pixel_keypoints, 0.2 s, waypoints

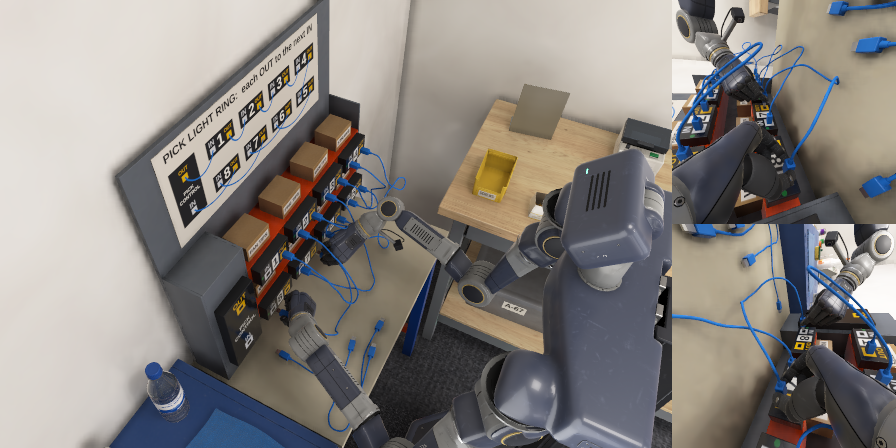R -28 90 1473, -64 21 74, -46 67 -59, 2, tips 16 36 124, 16 60 125, 6 45 62, -10 43 56, -22 42 51. L -127 234 1346, -63 21 75, -46 67 -58, 4, tips 16 -34 124, 16 -59 124, 7 -46 63, -10 -43 55, -22 -42 51. Base. Camera 1280, 1 -65 -76

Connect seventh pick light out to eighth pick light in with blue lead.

R517534502490543499487548503t504531485i507468483r499500500l500500500 L478626500449636502452629498t502487496i502512496m500500500r500500500l500500501
